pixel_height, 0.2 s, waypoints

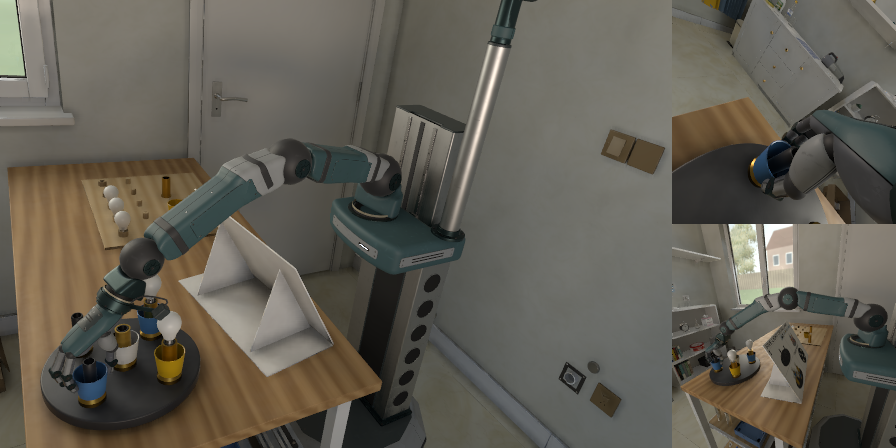R -349 714 693, 0 100 0, -71 0 -71, 47, tips 14 13 124, 21 75 126, 4 74 125. Base. Camera 796, 6 44 89, 99 -14 0

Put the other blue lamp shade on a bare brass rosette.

R088376081500500500488t500504500i500497500m500498500 B500500500
